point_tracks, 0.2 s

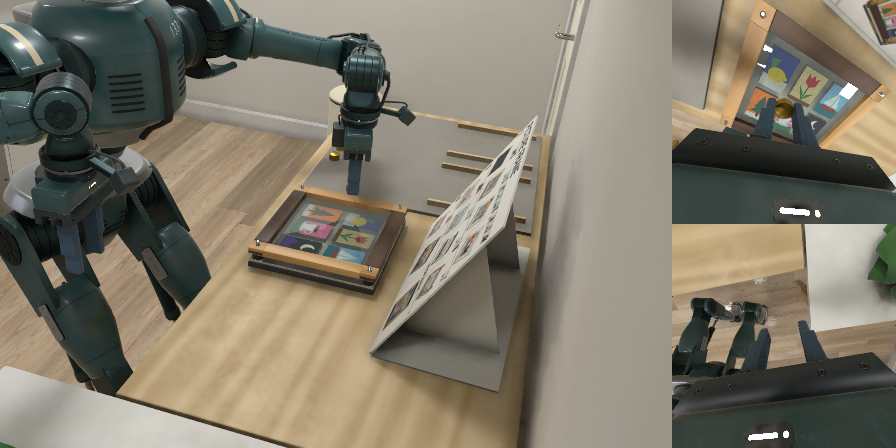R -329 39 935, -5 85 52, -25 49 -84, 40. L 31 -73 1300, -7 86 51, -3 51 -86, 23. Base. Camera 1504, 7 -86 -51
0: (71.9, 171.0, 0.873)
1: (96.4, 241.0, 0.961)
2: (71.6, 265.0, 0.910)
10: (358.2, 121.8, 1.239)
11: (352.2, 188.7, 1.282)
12: (352.3, 177.7, 1.319)
base: (0.000, 0.000, 0.000)

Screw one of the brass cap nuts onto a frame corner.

0: (71.8, 171.1, 0.873)
1: (96.4, 241.1, 0.960)
2: (71.6, 265.1, 0.910)
10: (365.2, 135.1, 1.192)
11: (358.6, 200.8, 1.244)
12: (358.8, 195.4, 1.261)
